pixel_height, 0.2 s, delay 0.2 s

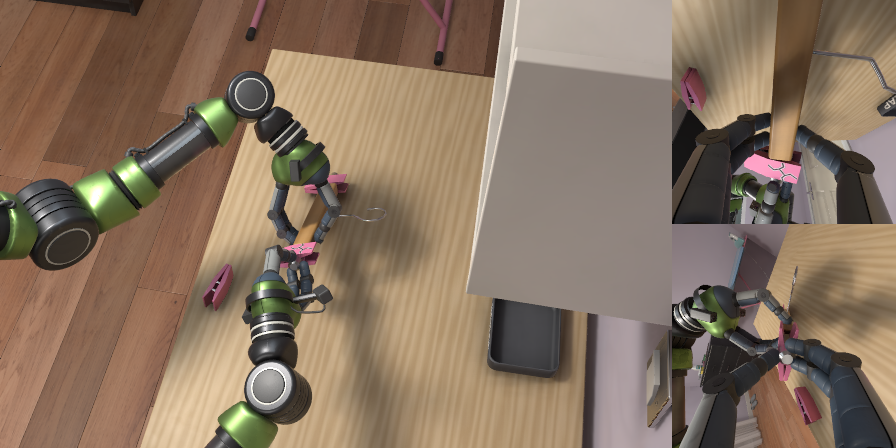R -81 1142 712, 18 46 87, 41 77 -49, 6, tips 0 -12 144, 12 10 145, -12 13 146. L -64 1179 792, 6 81 -58, 98 -15 -10, 22, tips 0 19 144, 12 -20 146, -12 -20 146. Base. Camera 1308, -1 82 57, 100 1 0

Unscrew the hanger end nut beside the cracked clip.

R291264165483456419494t500520490i500486494m500482492 L306233129500500500485t500481493i500521492m500519492 B500500500
